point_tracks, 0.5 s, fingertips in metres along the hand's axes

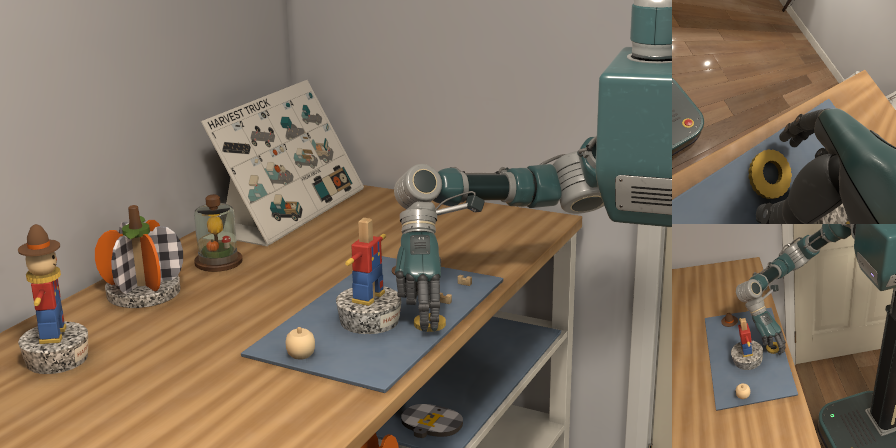R 163 153 1806, 4 94 34, -7 34 -94, 76, tips 15 2 124, 23 92 126, 6 94 125, -10 40 66, -22 39 60. Base. Camera 816, -5 -94 -35
0: (426.9, 246.8, 1.765)
1: (427.4, 299.2, 1.851)
2: (428.4, 322.4, 1.761)
3 thumb: (0.015, 0.002, 0.124)
4 index: (0.023, 0.092, 0.126)
5 middle: (0.006, 0.094, 0.125)
6 ring: (-0.010, 0.040, 0.066)
7 little: (-0.022, 0.039, 0.060)
base: (0.000, 0.000, 0.000)

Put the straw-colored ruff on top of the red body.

0: (426.8, 253.2, 1.769)
1: (427.3, 307.2, 1.847)
2: (428.2, 326.3, 1.774)
3 thumb: (0.015, 0.012, 0.124)
4 index: (0.024, 0.082, 0.125)
5 middle: (0.006, 0.081, 0.125)
6 ring: (-0.010, 0.040, 0.067)
7 little: (-0.021, 0.039, 0.060)
